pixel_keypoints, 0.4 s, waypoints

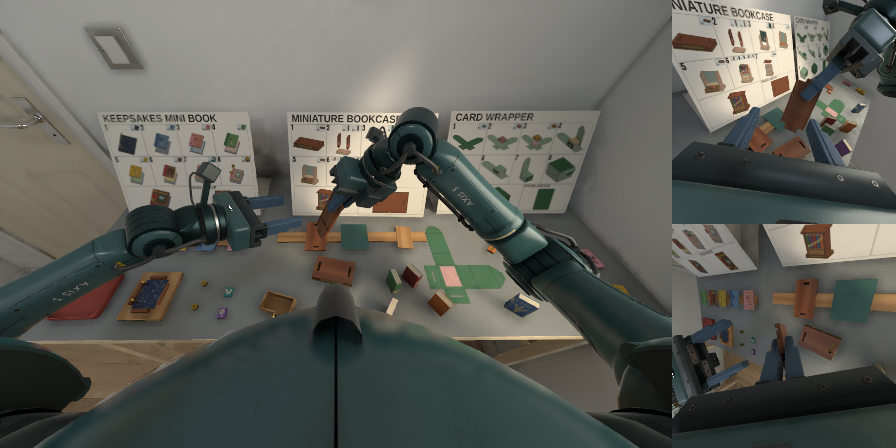R -1 -37 468, -53 41 74, 83 8 55, 5. L -100 -26 450, 76 -18 62, 59 58 -55, 66. Base. Head 0 50. Camera 539, 0 -65 -76

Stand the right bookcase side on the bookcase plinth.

R524479485504511545512512521 L372490480442502562415479536
